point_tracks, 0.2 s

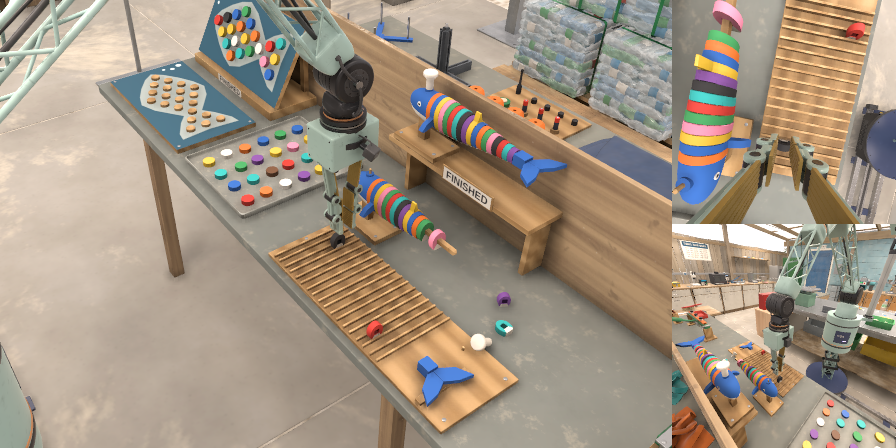R 15 -10 1491, 0 78 63, -77 40 -49, 21. Base. Camera 1027, 0 -77 -63
0: (342.0, 171.6, 1.415)
1: (349.3, 214.4, 1.501)
2: (334.4, 222.1, 1.481)
base: (0.000, 0.000, 0.000)

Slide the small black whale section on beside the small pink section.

0: (341.5, 178.0, 1.424)
1: (348.6, 220.2, 1.510)
2: (333.1, 227.3, 1.491)
